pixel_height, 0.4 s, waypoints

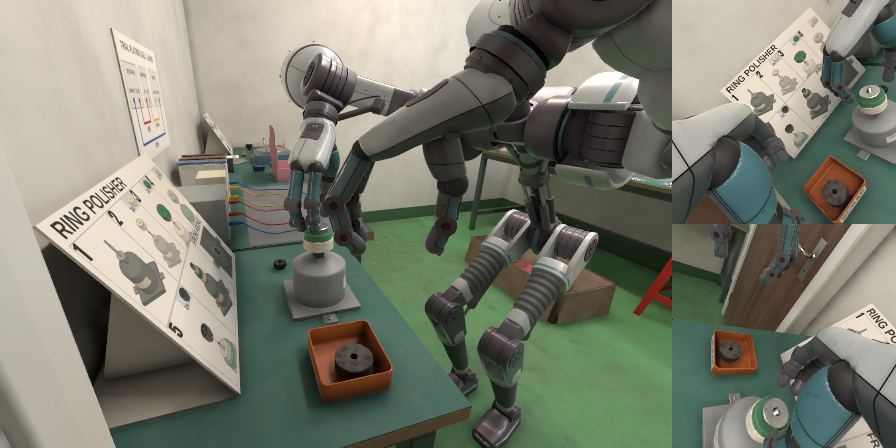R -34 197 537, 0 100 0, -35 0 -94, 57, tips 21 19 153, 33 97 155, 9 97 154. L 68 141 320, -1 100 0, 99 1 -11, 64, tips 21 -16 153, 30 -100 155, 6 -100 155. Camera 373, 0 37 93, 100 -1 0

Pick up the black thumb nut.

R297193200500509500499t500500500i500500500m500500500 L396234232500500500501t500500500i500501500
